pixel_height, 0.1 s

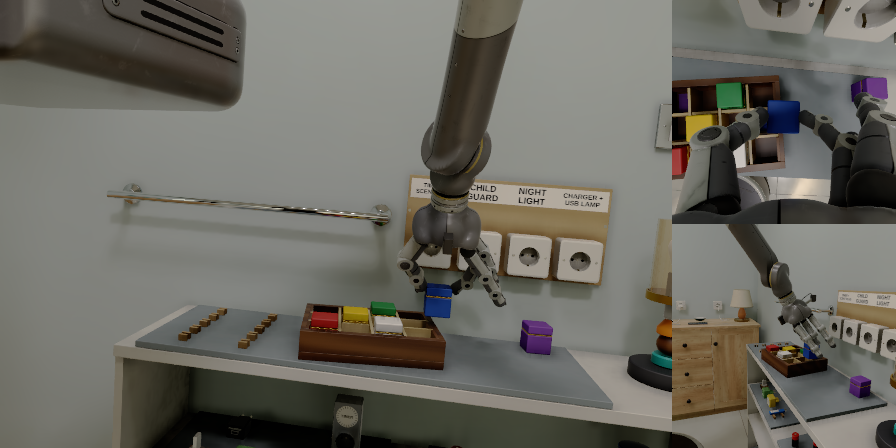R 203 183 950, 9 85 51, 99 -3 -13, 40, tips 0 -33 175, 30 99 175, 0 30 177, -30 104 173. Camera 323, 1 9 100, 100 -7 0

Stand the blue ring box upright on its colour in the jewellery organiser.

R422284136501489500485t500513496i500497501m500480494r500500500
